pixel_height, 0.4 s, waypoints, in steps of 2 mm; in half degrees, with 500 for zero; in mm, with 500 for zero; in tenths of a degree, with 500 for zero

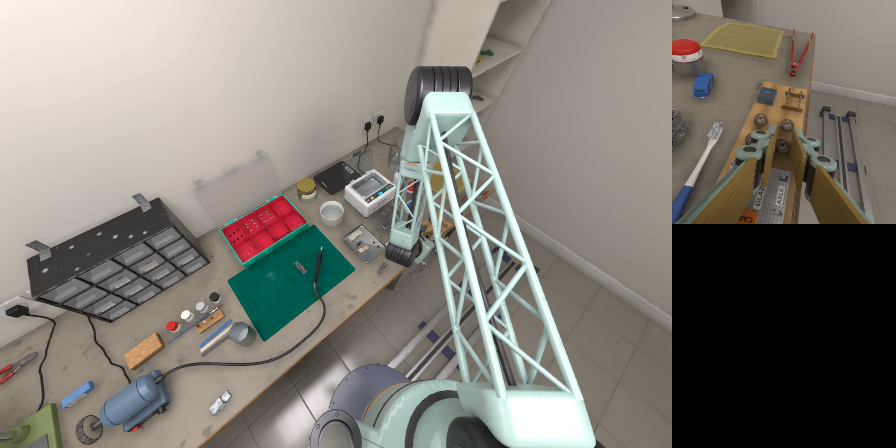R 411 957 580, 56 61 55, 70 0 -71, 21. Base. Camera 1758, 0 83 56, 100 0 0

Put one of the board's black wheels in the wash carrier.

R427234406500500500490
